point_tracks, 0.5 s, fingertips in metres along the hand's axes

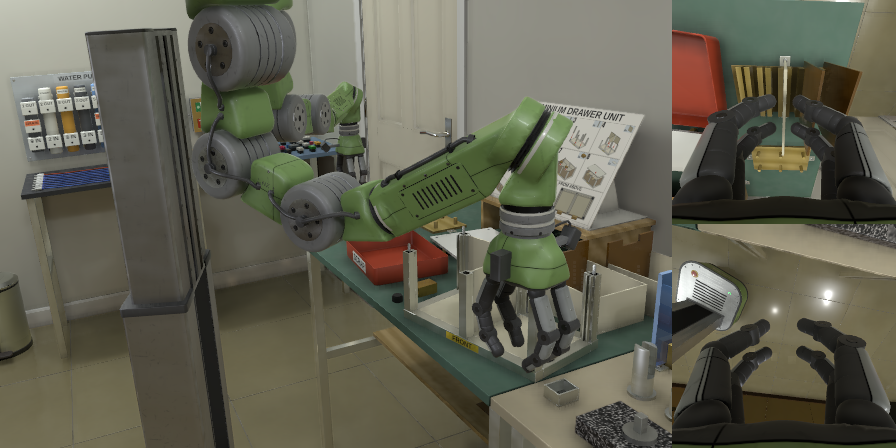R 225 149 753, 6 95 30, 57 21 -79, 29, tips 18 -23 147, 18 23 147, -18 23 147, -18 -23 146. L 48 -118 1853, 6 95 30, -39 -26 89, 18, tips 19 17 146, 18 -17 147, -18 -17 147, -18 17 147. Base. Camera 621, -6 -95 -30
0: (524.9, 253.7, 0.717)
1: (506.0, 339.7, 0.773)
2: (539.3, 354.9, 0.734)
3 thumb: (0.018, -0.023, 0.147)
4 index: (0.018, 0.023, 0.147)
5 middle: (-0.018, 0.023, 0.147)
6 ring: (-0.018, -0.023, 0.146)
10: (348.8, 143.1, 1.816)
11: (348.5, 182.0, 1.869)
12: (353.8, 184.5, 1.836)
13 thumb: (0.019, 0.017, 0.146)
14 index: (0.018, -0.017, 0.147)
15 middle: (-0.018, -0.017, 0.147)
16 ring: (-0.018, 0.017, 0.147)
base: (0.000, 0.000, 0.000)

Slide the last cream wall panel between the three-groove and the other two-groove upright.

0: (525.0, 253.8, 0.717)
1: (505.9, 339.8, 0.773)
2: (539.6, 355.1, 0.733)
10: (348.9, 146.7, 1.820)
11: (348.6, 185.4, 1.873)
12: (353.9, 188.0, 1.839)
14 index: (0.018, -0.018, 0.146)
